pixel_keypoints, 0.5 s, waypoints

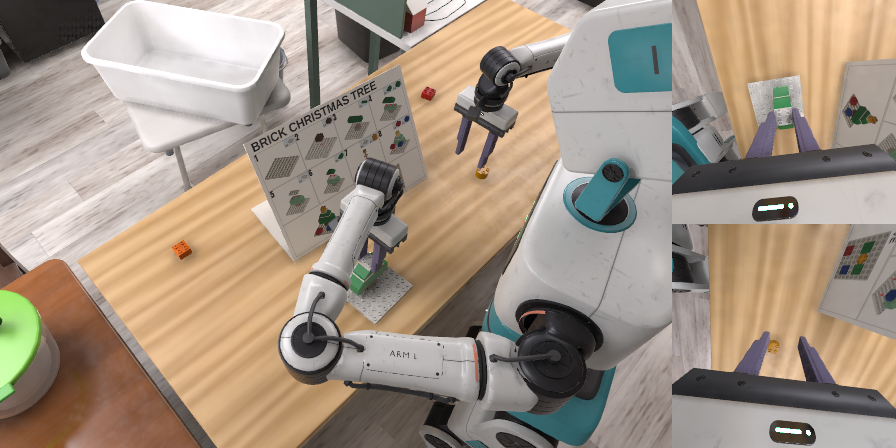R 328 -167 1217, 0 58 82, -72 -57 40, 54. L 69 74 1047, 0 58 82, -72 -57 40, 31. Base. Camera 1001, 0 -58 -82

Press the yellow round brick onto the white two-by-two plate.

R646340500647407500622384500 L535502497519535501545567493 B500500500
